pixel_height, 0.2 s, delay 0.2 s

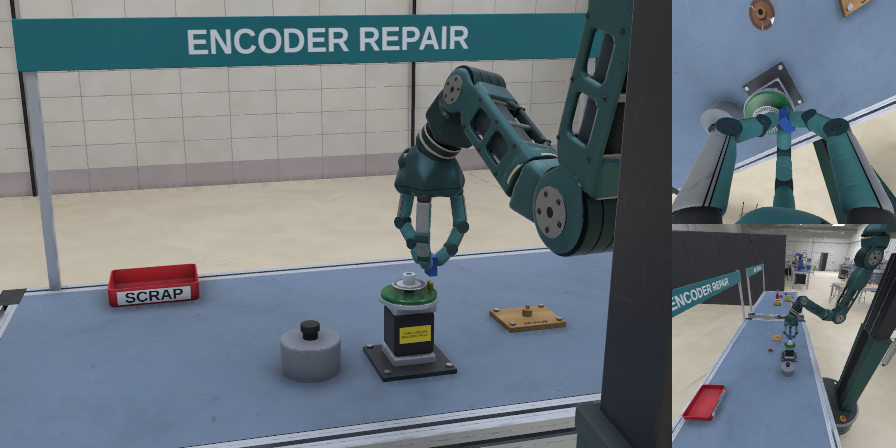R 127 315 1021, 0 100 0, 68 0 -73, 13, tips 0 -15 152, 13 8 152, -12 7 152. Base. Camera 476, 0 25 97, 100 1 0

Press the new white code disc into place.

R427257158500500500497t500522486i469482475m529485477 B500500500
